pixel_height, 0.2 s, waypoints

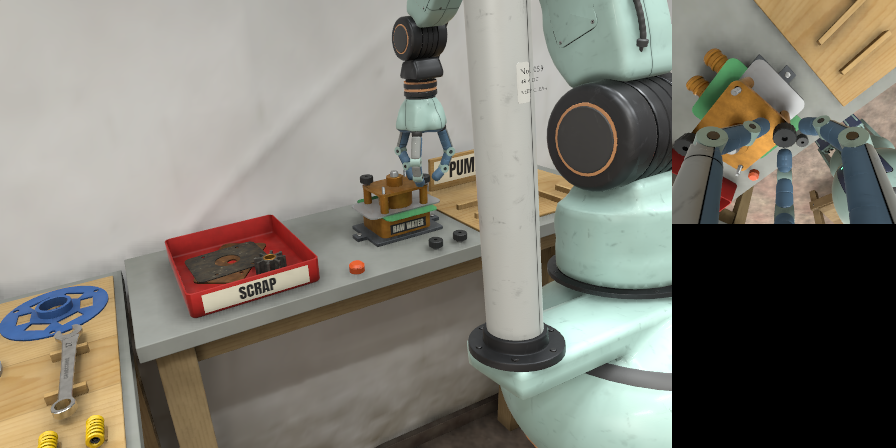R 140 300 937, 0 100 -1, 64 0 -77, 37, tips 0 -26 147, 23 13 146, -22 14 146. Base. Camera 408, -3 38 92, 100 9 0

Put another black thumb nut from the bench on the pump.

R421171115500500500499t500500500i500500500m500500500 B500500500
